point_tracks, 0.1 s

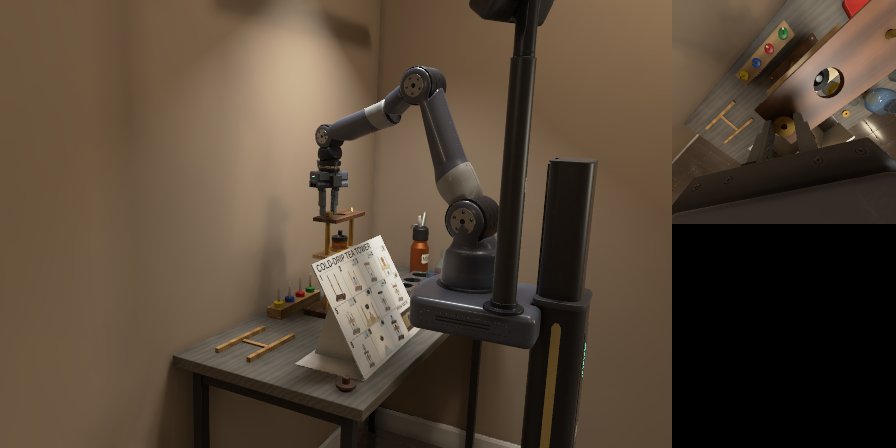R -24 -39 1765, -3 98 18, 81 -8 58, 29. Base. Camera 614, 3 -98 -18
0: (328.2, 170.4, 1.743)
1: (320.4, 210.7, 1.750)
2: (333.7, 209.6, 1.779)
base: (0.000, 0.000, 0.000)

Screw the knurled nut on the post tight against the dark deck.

0: (328.2, 170.6, 1.742)
1: (320.3, 210.5, 1.761)
2: (334.6, 210.5, 1.765)
